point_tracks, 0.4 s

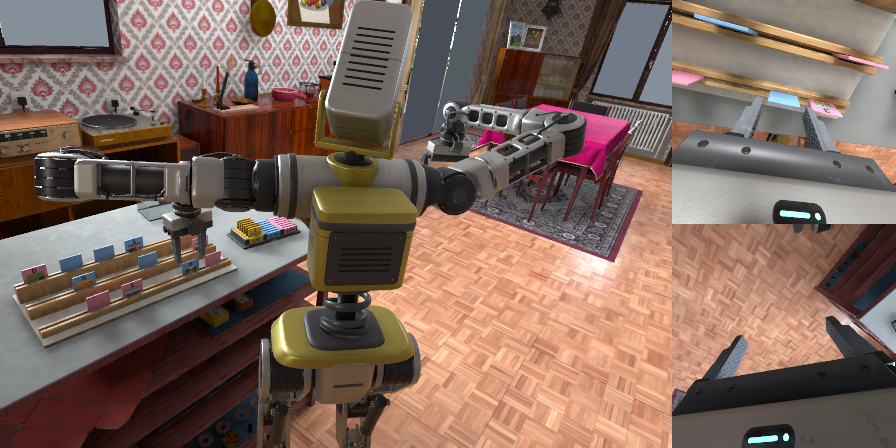R 307 -119 1242, -10 89 44, -98 -1 -21, 110. L -381 78 1106, -11 89 45, 67 -26 69, 56. Base. Camera 684, 10 -89 -44
0: (448.9, 142.5, 1.188)
1: (460.0, 183.0, 1.255)
2: (419.0, 181.7, 1.228)
10: (186.8, 211.5, 1.052)
11: (201.9, 248.5, 1.132)
12: (175.2, 257.6, 1.079)
base: (0.000, 0.000, 0.000)

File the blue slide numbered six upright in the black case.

0: (448.9, 142.5, 1.188)
1: (460.0, 183.0, 1.256)
2: (419.0, 181.7, 1.228)
10: (186.9, 218.7, 1.061)
11: (201.8, 254.8, 1.141)
12: (175.4, 264.1, 1.089)
